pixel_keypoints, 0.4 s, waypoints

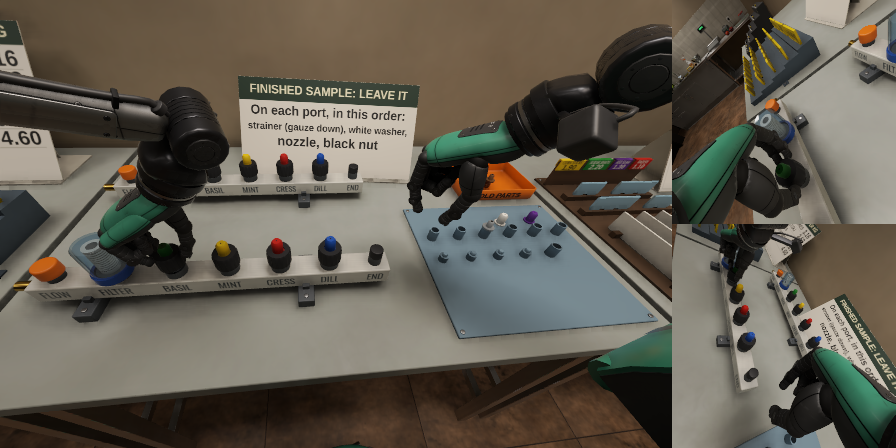R 136 -19 371, -5 72 69, -80 -44 40, 13, tips 15 27 124, 15 66 126, 7 43 74, -10 40 66, -22 39 59. L -253 43 390, -4 72 70, 99 -8 13, 35, tips 16 -22 124, 24 -72 125, 6 -71 125, -10 -43 56, -22 -42 51. Base. Head -19 36. Camera 407, 5 -72 -69

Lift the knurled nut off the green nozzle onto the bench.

R627356497607487496582470500t500500500i500500500m500500500r500500500l500500500 L289446497343559453319527540t499505500i499496500m500494500r500502506l501502507 B500500500
